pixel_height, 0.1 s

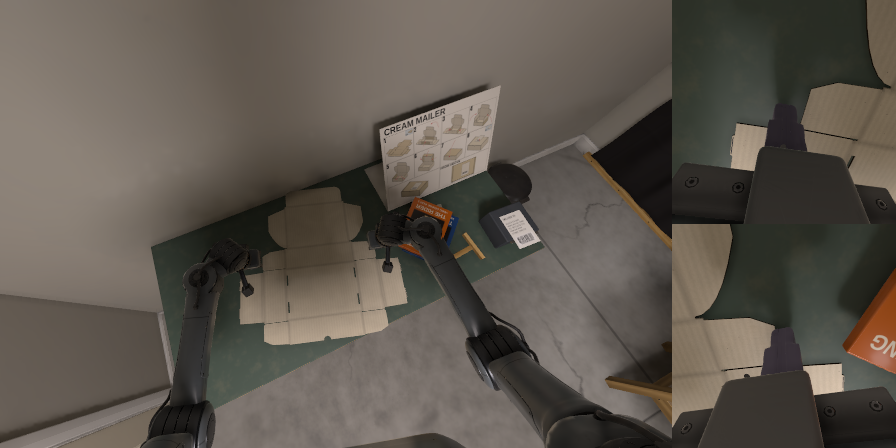R 139 851 273, -2 99 14, 99 0 17, 0. L -264 850 205, -2 99 14, 99 -1 16, 0. Base. Head -8 68. Camera 883, 0 93 37, 100 0 0

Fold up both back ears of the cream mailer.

R378243030500500500501 L252263032500500500501 B500500500
